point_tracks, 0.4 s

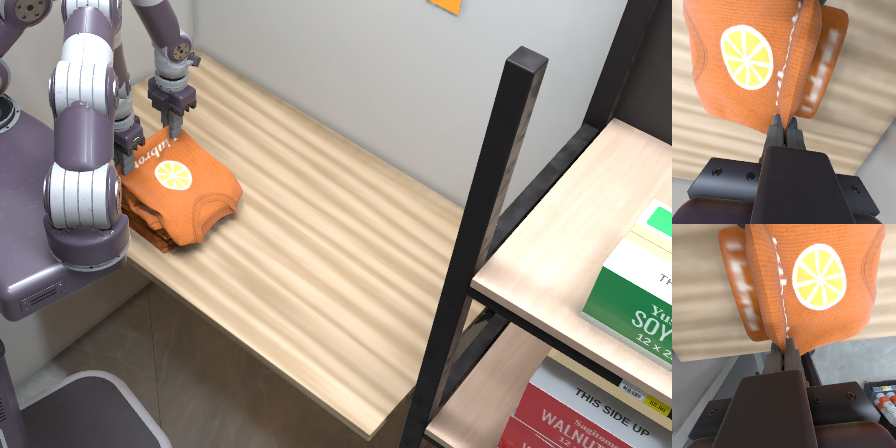R -440 -121 1943, -6 66 75, 81 47 -35, 7. L -356 -205 2029, -12 71 69, -81 -47 35, 8. Base. Camera 1519, 9 -68 -73
0: (116.6, 122.3, 1.852)
1: (118.5, 161.8, 1.948)
2: (128.2, 167.8, 1.938)
10: (171.0, 83.7, 1.946)
11: (166.2, 125.8, 2.033)
12: (175.9, 131.5, 2.024)
base: (0.000, 0.000, 0.000)

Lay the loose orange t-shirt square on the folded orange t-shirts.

0: (110.2, 126.1, 1.874)
1: (112.8, 165.1, 1.969)
2: (121.5, 170.6, 1.960)
10: (164.1, 87.5, 1.968)
11: (160.2, 129.2, 2.056)
12: (168.6, 134.2, 2.047)
